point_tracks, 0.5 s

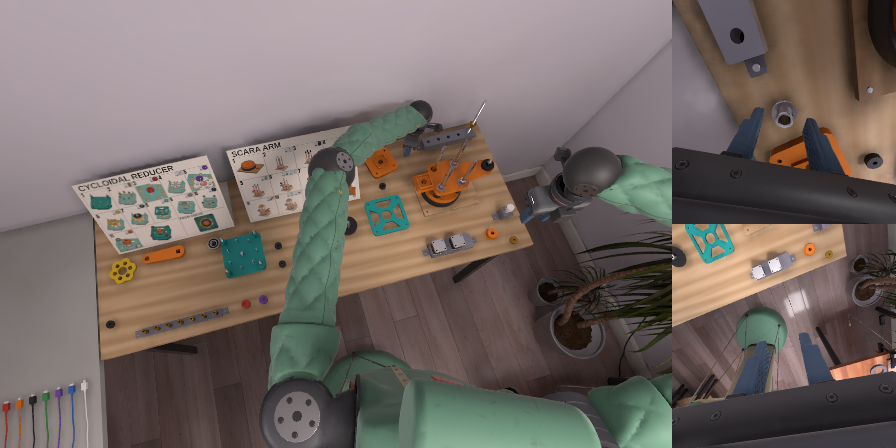R 451 -17 868, 0 36 93, 99 -12 4, 35. L 278 -295 1471, 0 35 94, -26 90 -34, 46. Base. Camera 1329, 0 -35 -94
0: (562.6, 192.8, 0.756)
1: (521.6, 217.0, 0.867)
2: (545.1, 214.1, 0.869)
10: (413.2, 128.3, 1.359)
11: (405.6, 153.7, 1.460)
12: (409.0, 139.4, 1.482)
base: (0.000, 0.000, 0.000)

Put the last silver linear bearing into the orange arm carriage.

10: (412.3, 130.4, 1.370)
11: (405.0, 155.5, 1.471)
12: (408.4, 141.2, 1.494)
